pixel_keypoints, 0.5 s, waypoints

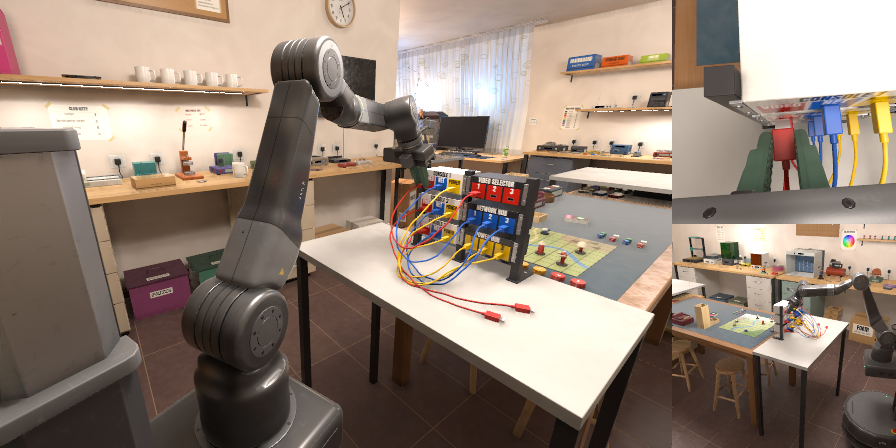R 260 -127 969, 38 76 53, 60 24 -76, 19. Base. Camera 399, 0 -95 -30

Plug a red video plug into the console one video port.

R579382514586433506591435521 B499500500
